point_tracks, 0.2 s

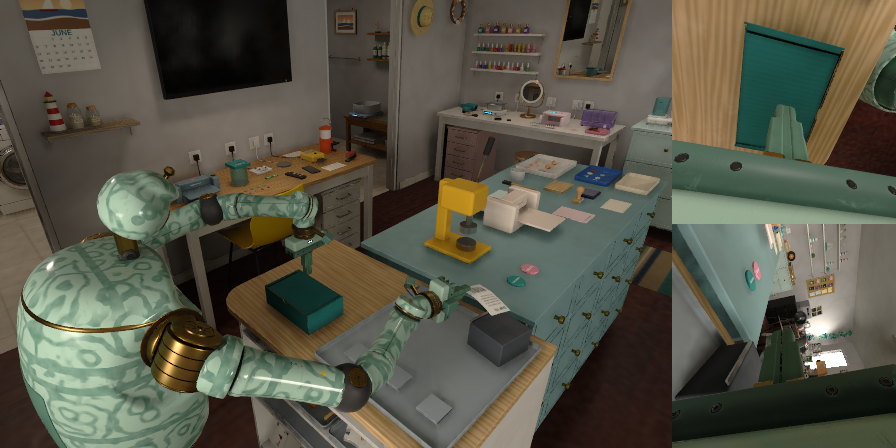R 356 182 1166, 84 -19 50, 4 -91 -41, 0. L -86 137 1268, 4 89 45, -74 33 -59, 0. Base. Camera 844, -3 -90 -44
0: (432.4, 301.4, 1.106)
1: (463.4, 292.0, 1.170)
2: (464.6, 285.9, 1.162)
10: (303.5, 233.6, 1.213)
11: (303.8, 270.1, 1.262)
12: (309.0, 267.5, 1.273)
base: (0.000, 0.000, 0.000)

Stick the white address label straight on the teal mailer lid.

0: (414.8, 299.0, 1.118)
1: (446.0, 289.6, 1.184)
2: (447.0, 283.5, 1.176)
10: (303.3, 233.5, 1.213)
11: (303.6, 270.1, 1.261)
12: (308.8, 267.5, 1.273)
